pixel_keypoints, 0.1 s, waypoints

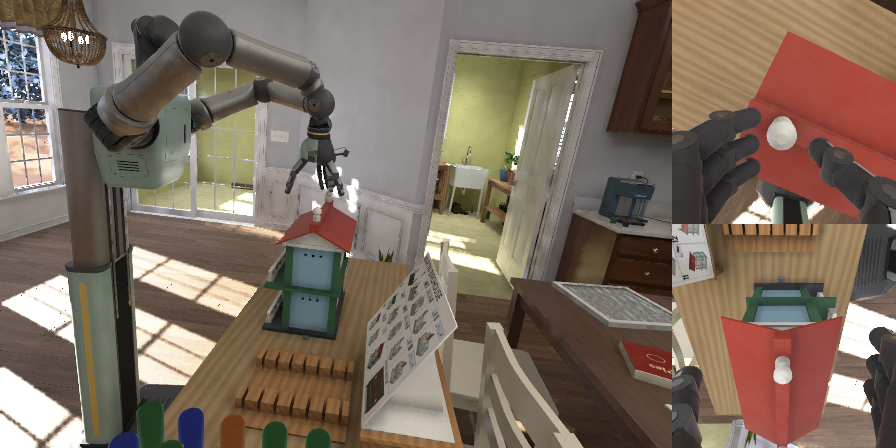R -61 -103 1061, -9 89 44, -100 -10 0, 126, tips 0 -76 145, 23 73 147, 0 74 147, -23 74 147. L -27 -148 1448, 12 94 33, 23 29 -93, 38, tips 0 29 145, 23 -27 147, 0 -27 146, -23 -26 146. Base. Camera 709, 9 -96 -27

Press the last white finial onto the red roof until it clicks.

R481383501503449500453441500t500500500i500500500m500501500r500500500 L488396501494443505491440498t500496500i500504500m500504500r500503501 B500499501
